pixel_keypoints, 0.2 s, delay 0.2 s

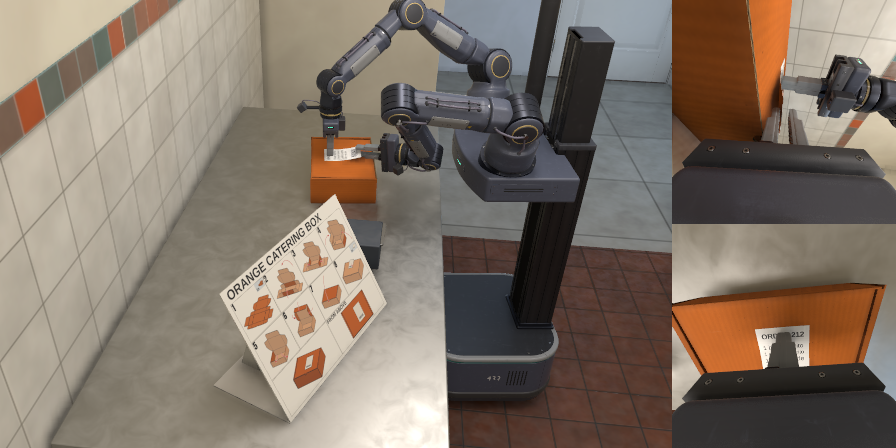R -18 -226 2065, -2 84 55, -2 -55 84, 0. L 75 -228 2062, -94 -11 31, -9 -83 -55, 12. Base. Camera 1046, 2 -83 -55

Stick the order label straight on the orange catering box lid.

R494335499493391499493386499 L568391483530382485530395485 B500500500
